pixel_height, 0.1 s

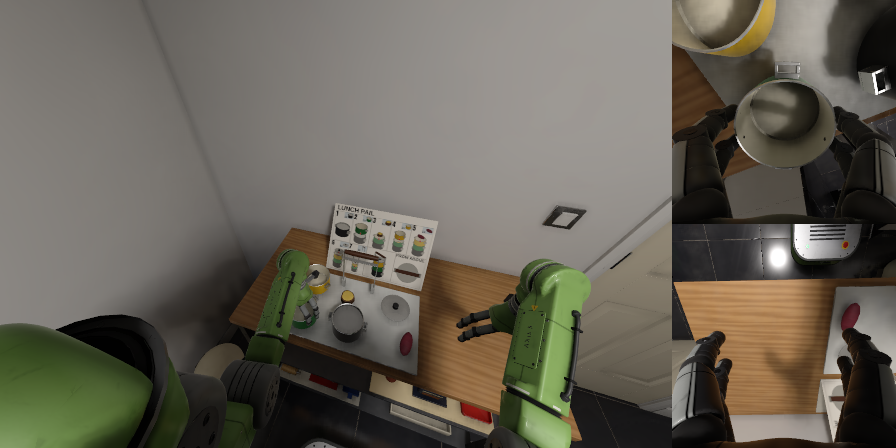R 407 611 245, 0 100 0, -96 0 29, 126, tips 18 -74 147, 18 74 147, -18 74 147, -18 -74 147. L -124 762 417, 0 100 0, 71 0 -71, 100, tips 19 60 148, 18 -57 147, -18 -56 147, -18 58 147. Base. Camera 829, 0 65 76, 100 0 0

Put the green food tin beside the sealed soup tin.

R491339218500500500500i500500500m500500500 L301305077500502500485t500495501i500515501m500514501r500483501 B500500500
